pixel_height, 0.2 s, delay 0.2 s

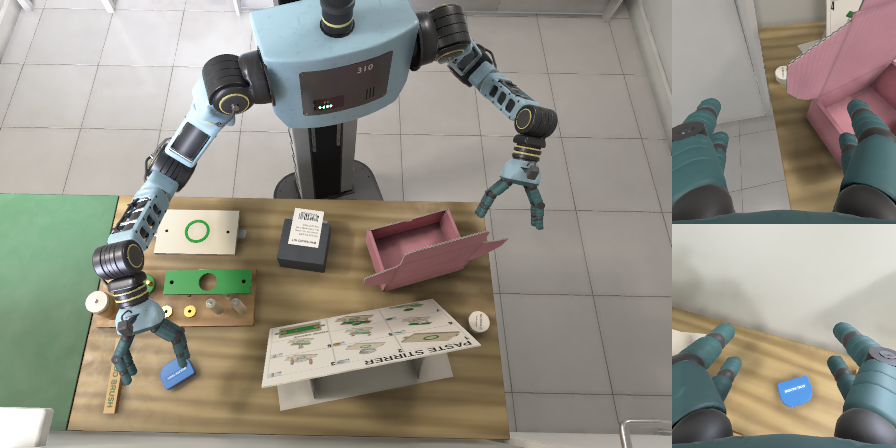R -348 920 78, 25 53 -81, -96 0 -29, 90, tips 19 -53 131, 19 53 131, -19 53 131, -19 -52 131. L 408 963 414, -18 57 -80, -98 0 22, 112, tips 19 66 131, 19 -66 131, -19 -66 131, -19 66 131. Base. Camera 1136, 0 93 38, 100 0 0

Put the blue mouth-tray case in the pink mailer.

R156363199503495501499t500500500i500500500m500500500r500500500 L508216173i500500500m500500500r500500500 B500500500
